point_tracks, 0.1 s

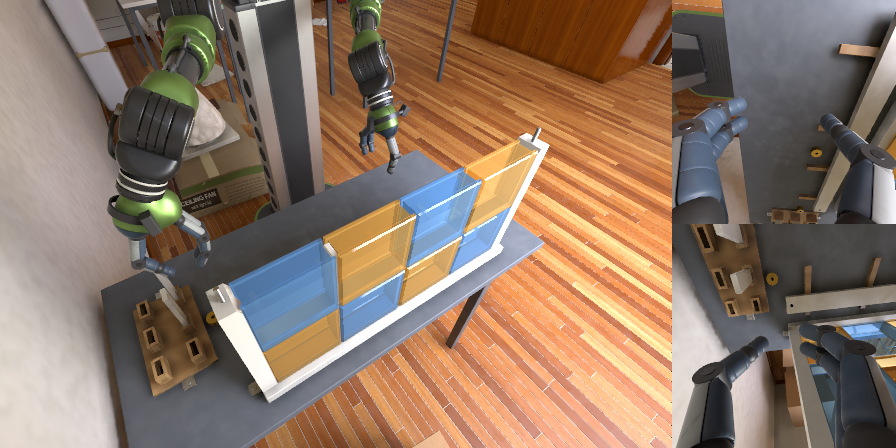R -255 64 566, 15 72 67, 85 -45 29, 33, tips 0 -26 145, 12 24 147, -12 25 147. L 114 -175 900, 2 65 76, 53 64 -56, 81, tips 0 50 145, 12 -49 147, -12 -48 146. Base. Camera 706, -3 -67 -74
0: (144.6, 207.2, 0.485)
1: (166.7, 269.1, 0.558)
2: (197.8, 253.9, 0.574)
3: (0.000, -0.026, 0.145)
4: (0.012, 0.024, 0.147)
5: (-0.012, 0.025, 0.147)
10: (382.0, 117.1, 0.809)
11: (389.8, 167.6, 0.872)
12: (367.0, 147.5, 0.928)
13: (0.000, 0.050, 0.145)
14: (0.012, -0.049, 0.147)
15: (-0.012, -0.048, 0.146)
base: (0.000, 0.000, 0.000)

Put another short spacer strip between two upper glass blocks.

0: (123.3, 224.8, 0.520)
1: (146.0, 281.3, 0.592)
2: (176.0, 266.6, 0.609)
3: (0.000, -0.025, 0.145)
4: (0.012, 0.025, 0.146)
5: (-0.012, 0.025, 0.146)
10: (382.0, 117.1, 0.809)
11: (389.8, 167.7, 0.872)
12: (366.9, 147.5, 0.929)
14: (0.012, -0.048, 0.147)
